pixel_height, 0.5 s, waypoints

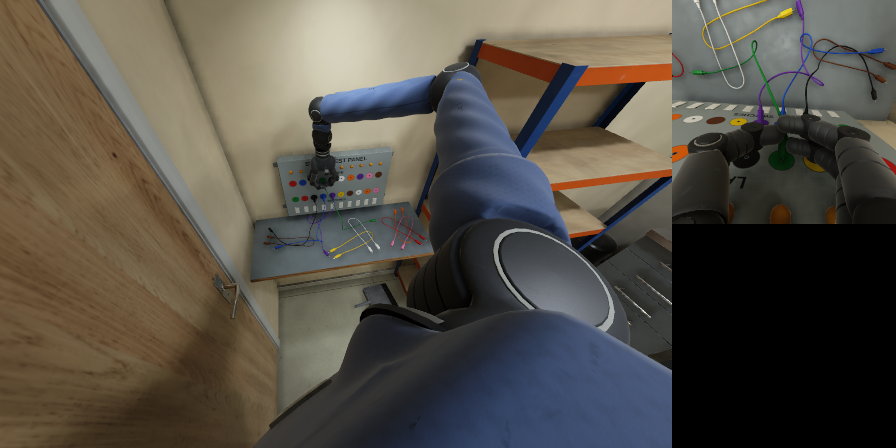R -61 660 870, -2 100 8, -98 -1 -18, 0, tips 0 -11 159, 15 1 157, -15 14 161. Base. Head -44 46. Camera 912, 0 73 69, 100 0 0

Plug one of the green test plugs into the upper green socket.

R322184253500500500500t500515489i500494496m500485492 B500500500
